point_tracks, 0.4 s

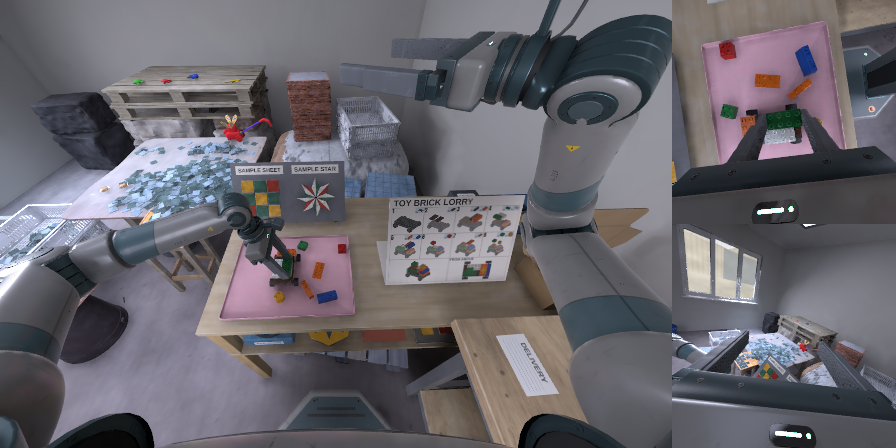R 61 -251 343, -76 -42 49, 64 -62 46, 128. L -160 133 716, 31 63 71, 2 74 -67, 63. Head 0 47. Camera 712, 0 -68 -74
0: (455.5, 65.5, 0.284)
1: (345.3, 74.7, 0.309)
2: (399.5, 46.7, 0.377)
10: (264.9, 243.1, 0.632)
11: (283.2, 276.1, 0.689)
12: (286.5, 253.8, 0.744)
head: (0.001, 0.822)

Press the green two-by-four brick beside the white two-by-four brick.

0: (455.4, 65.6, 0.284)
1: (345.2, 74.7, 0.309)
2: (399.4, 46.6, 0.377)
10: (266.2, 247.5, 0.645)
11: (284.4, 277.9, 0.706)
12: (287.2, 258.4, 0.755)
